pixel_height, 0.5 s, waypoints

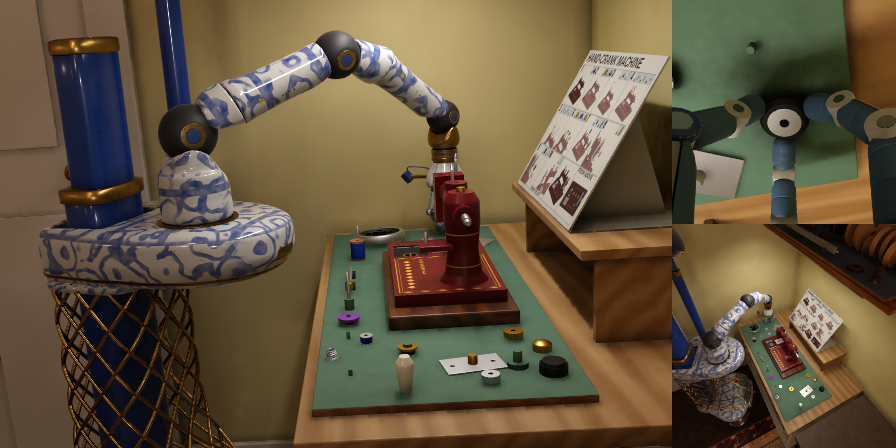R 228 448 1815, 0 100 0, 73 0 68, 31, tips 0 -24 146, 21 12 146, -19 11 146. Base. Camera 482, -2 23 97, 100 7 0

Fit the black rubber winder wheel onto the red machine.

R420194128500521500485t500506498i492495497m509495496 B500500500
